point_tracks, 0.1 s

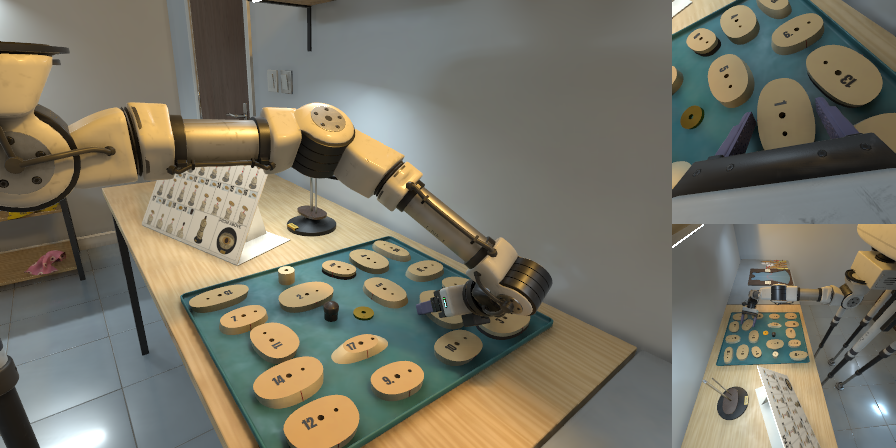R 210 160 756, -24 32 92, 96 -8 28, 84. Base. Camera 447, 2 -93 -37
0: (477.8, 295.7, 0.646)
1: (418.4, 308.3, 0.742)
2: (465.3, 300.7, 0.771)
base: (0.000, 0.000, 0.000)

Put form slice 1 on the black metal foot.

0: (476.8, 297.0, 0.648)
1: (421.7, 309.2, 0.746)
2: (460.9, 303.0, 0.770)
